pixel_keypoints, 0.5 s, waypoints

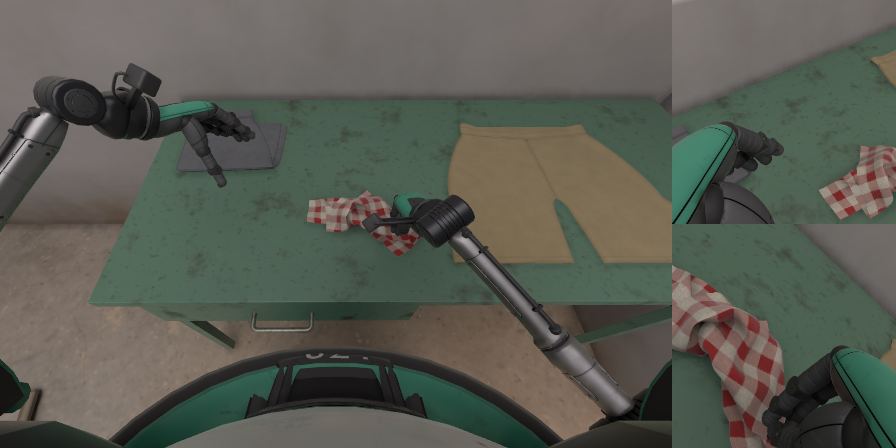R 138 14 646, 0 54 84, -4 -84 54, 0, tips 16 45 123, 25 52 126, 5 48 124, -10 41 60, -21 40 54. L -180 -121 520, 49 57 66, -23 82 -53, 96, tips 15 12 123, 21 -106 124, 4 -106 125, -13 -107 122, -28 -104 102. Base. Head 0 56. Camera 1425, 0 -54 -84

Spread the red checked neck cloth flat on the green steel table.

R574458499565524482560493513t500475501i501520501m499526502r500498505l500500503 L364306516403420532424369502t500483501i500518501m500518500r500519500l500510505 B500500500 E499499
